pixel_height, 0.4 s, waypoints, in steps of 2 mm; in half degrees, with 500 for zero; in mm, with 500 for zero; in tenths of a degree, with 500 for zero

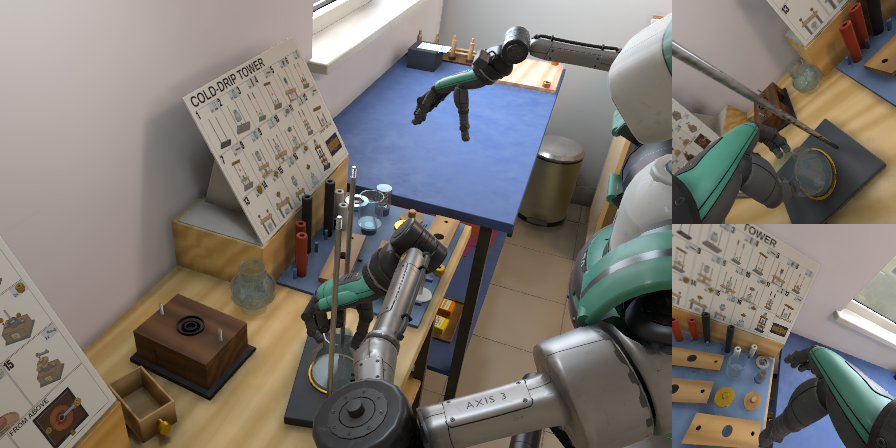R 245 525 1180, -11 99 -13, -79 -1 62, 96, tips 15 -12 123, 21 106 124, 4 106 125, -13 107 122, -28 104 102. L 33 678 702, -5 99 -14, 95 0 -33, 40, tips 16 -19 124, 24 -74 125, 6 -74 126, -10 -43 56, -22 -42 51. Base. Camera 1565, 2 55 83, 100 -4 0

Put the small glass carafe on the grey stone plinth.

R440126520 L336337442500500500485t501482497i499509499m500509498r500500500l501501501 B500500500
